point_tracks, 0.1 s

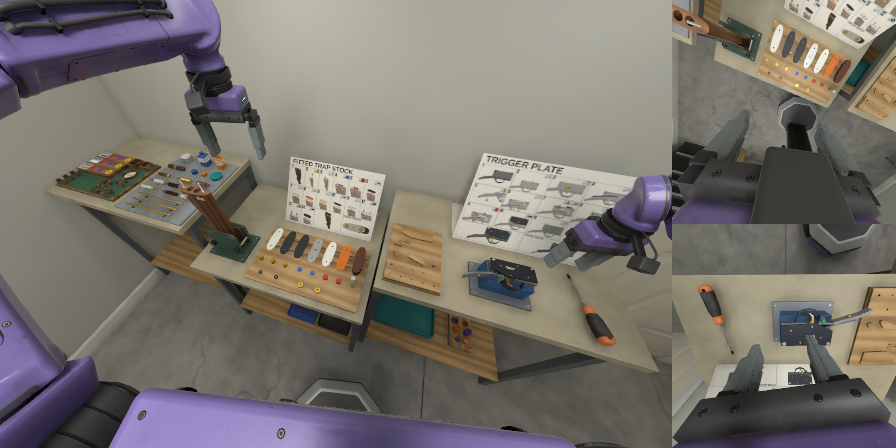R 549 91 535, 0 64 77, -99 -10 9, 60. L -215 -161 493, 0 64 77, 100 7 -6, 94. Base. Camera 1531, 0 -64 -76
0: (613.7, 229.9, 0.443)
1: (584.3, 263.0, 0.532)
2: (547.8, 259.1, 0.539)
10: (214.2, 89.3, 0.401)
11: (262.1, 150.8, 0.489)
12: (211.7, 148.1, 0.496)
base: (0.000, 0.000, 0.000)

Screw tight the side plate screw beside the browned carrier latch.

0: (612.5, 229.5, 0.444)
1: (583.7, 263.0, 0.532)
2: (547.2, 259.1, 0.539)
10: (214.5, 89.5, 0.402)
11: (262.2, 150.8, 0.491)
12: (211.9, 148.1, 0.498)
